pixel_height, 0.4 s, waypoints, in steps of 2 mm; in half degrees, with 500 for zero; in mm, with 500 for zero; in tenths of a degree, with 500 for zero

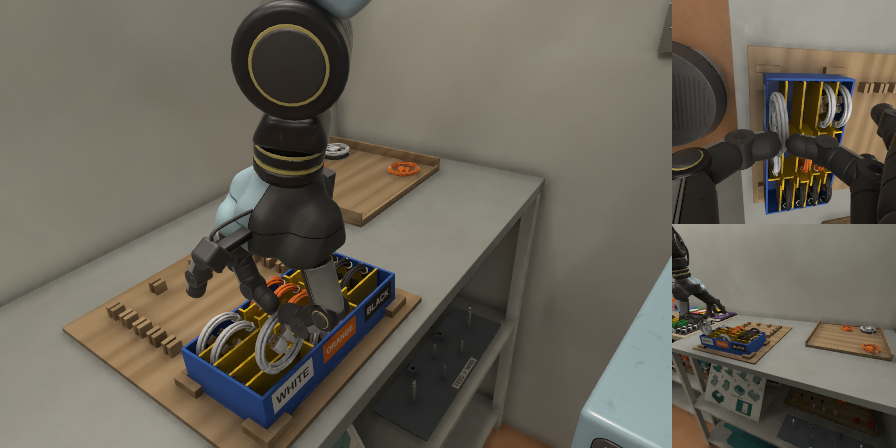R -79 329 401, -17 98 12, -78 -21 59, 4, tips 0 -15 158, 30 95 176, 0 12 161, -30 96 176. Base. Camera 1339, -3 49 87, 100 5 0

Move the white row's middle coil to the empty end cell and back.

R278335488499500499496t500507496i500500500m500489494r500500500 B500500500
